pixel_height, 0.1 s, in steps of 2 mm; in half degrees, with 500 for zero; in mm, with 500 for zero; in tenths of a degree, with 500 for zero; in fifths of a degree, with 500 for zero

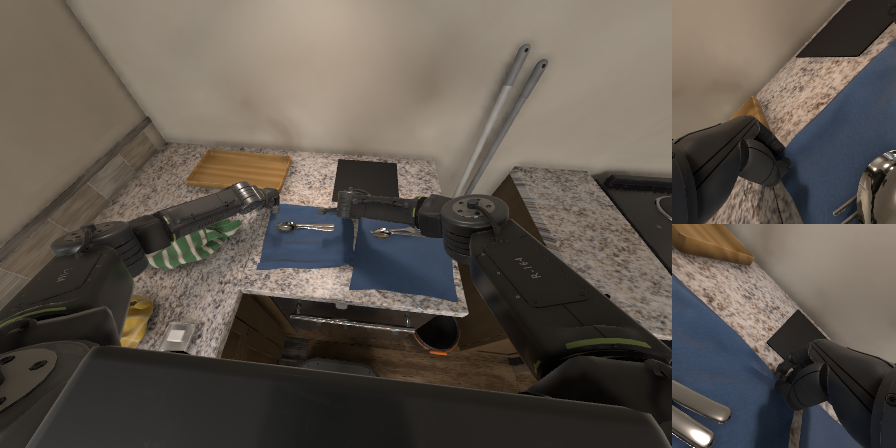R 29 618 494, 0 100 7, 5 -7 100, 0, tips 14 40 100, 21 49 105, 3 48 104, -10 46 103, -24 47 92. L -214 617 513, 2 100 7, -20 7 -98, 0, tips 11 -41 100, 13 -50 105, 3 -47 104, -10 -45 103, -24 -47 92. Base. Head 6 54. Camera 1542, 0 81 58, 100 0 0

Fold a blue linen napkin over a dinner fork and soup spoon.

R343212460500500500500t503522487i496482492m501493496r500498500l501498500 L275208460500500500500t506479487i503518493m501507497r500501500l501501500 B500500500
